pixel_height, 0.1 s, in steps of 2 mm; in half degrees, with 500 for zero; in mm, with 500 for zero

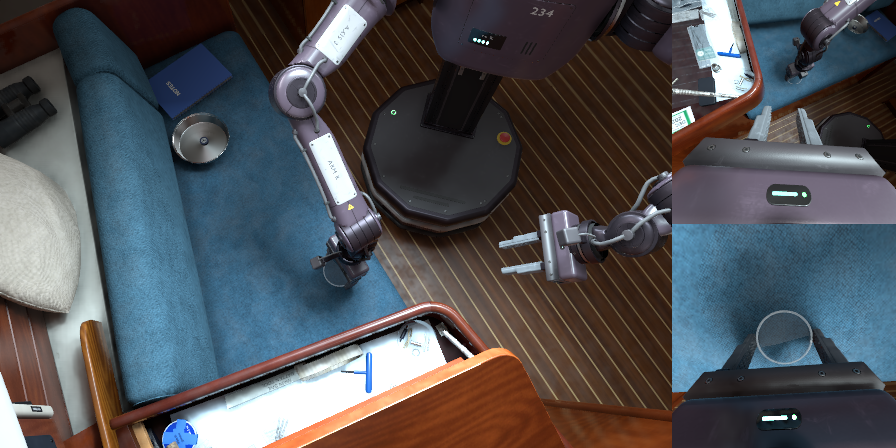R 2 1231 261, -19 97 -12, -50 0 86, 81. L 302 871 206, -67 74 0, 0 0 100, 36. Camera 1760, -1 96 30, 100 1 0

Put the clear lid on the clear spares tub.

R338268267500500500493 L507257444500500500500
